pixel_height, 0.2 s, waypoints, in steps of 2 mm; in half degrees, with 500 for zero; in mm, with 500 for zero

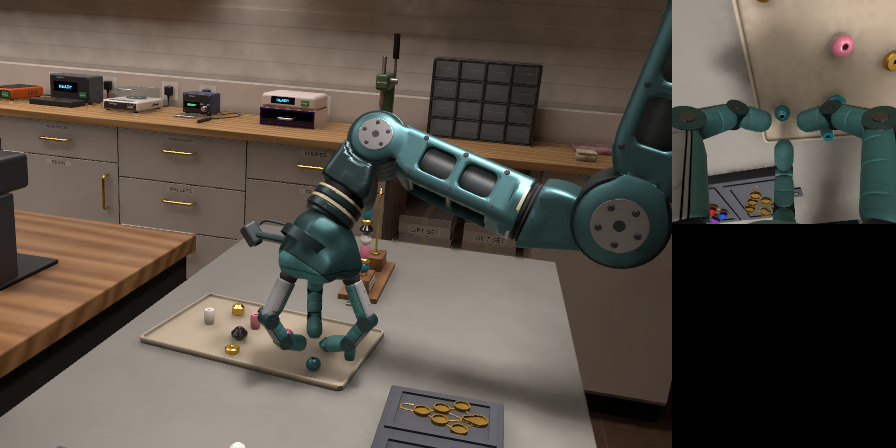R -2 350 728, 0 100 0, 83 0 56, 27, tips 0 -22 136, 19 11 136, -19 11 136. Camera 1265, 2 27 96, 100 -6 0

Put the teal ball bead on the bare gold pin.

R313352453500500500501t500499500i500500500m500500500
